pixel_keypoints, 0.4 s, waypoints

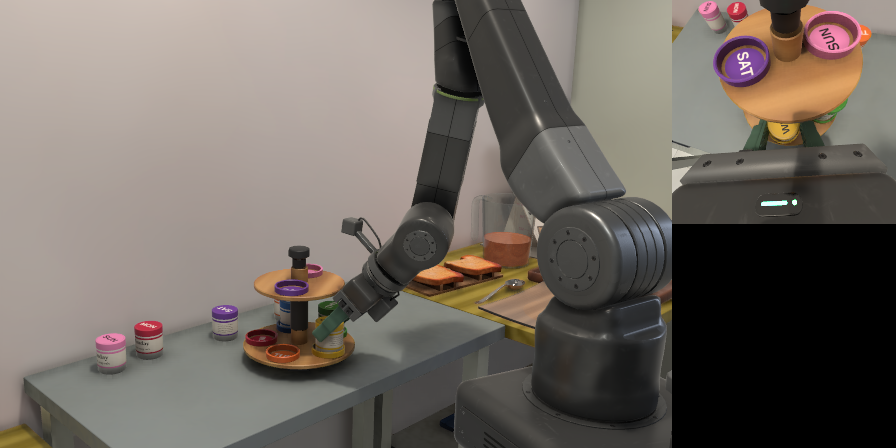R -10 160 1192, -61 64 47, 45 -21 87, 41. Camera 1309, 1 -97 -24

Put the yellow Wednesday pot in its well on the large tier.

R551564551498650526501632526
